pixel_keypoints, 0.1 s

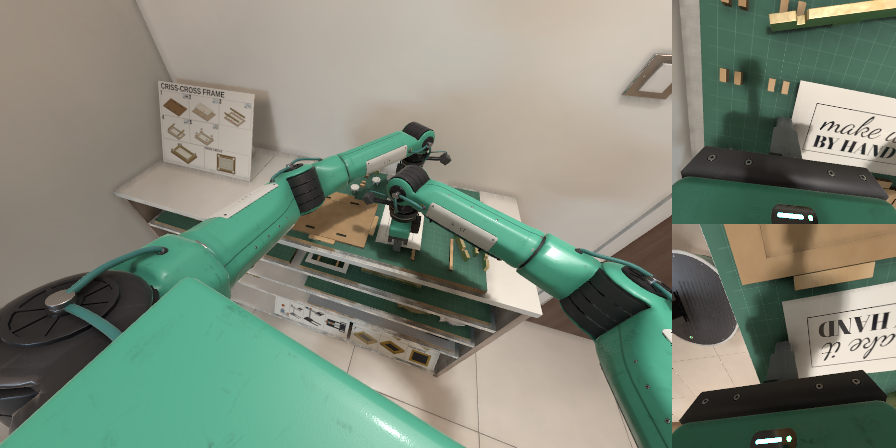R 172 62 677, 6 71 70, 31 -68 66, 0. L 242 -98 822, 8 67 74, -31 72 -62, 0. Base. Camera 1376, 0 -67 -74

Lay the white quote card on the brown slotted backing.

R566482496560532498561524498 L576409493569459488571451497 B500500500
